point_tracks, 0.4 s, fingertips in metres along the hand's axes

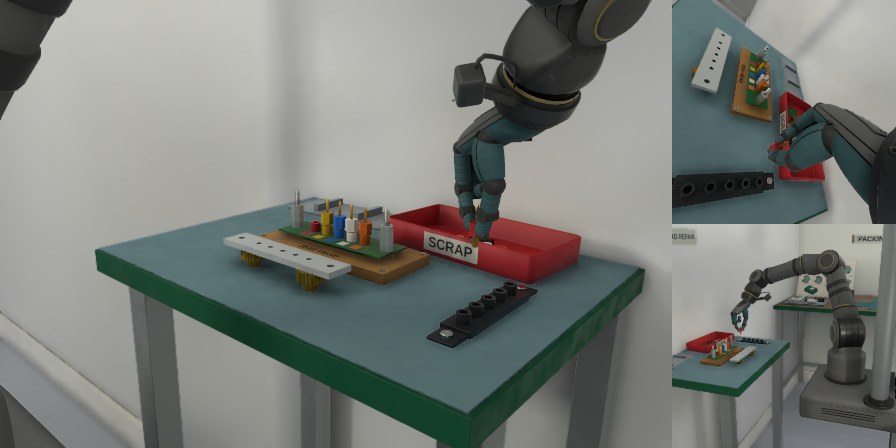R 127 -1 524, -1 96 26, -23 -26 94, 1, tips 13 29 104, 14 49 105, 6 37 54. Base. Camera 206, 0 -96 -27
0: (486.0, 84.6, 0.492)
1: (481.6, 224.6, 0.514)
2: (470.9, 218.5, 0.534)
3 thumb: (0.013, 0.029, 0.104)
4 index: (0.014, 0.049, 0.105)
5 middle: (0.006, 0.037, 0.054)
base: (0.000, 0.000, 0.000)

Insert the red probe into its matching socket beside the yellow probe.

0: (385.6, 38.2, 0.550)
1: (381.8, 165.9, 0.570)
2: (380.5, 162.9, 0.589)
3 thumb: (0.014, 0.038, 0.101)
4 index: (0.015, 0.039, 0.101)
5 middle: (0.006, 0.037, 0.053)
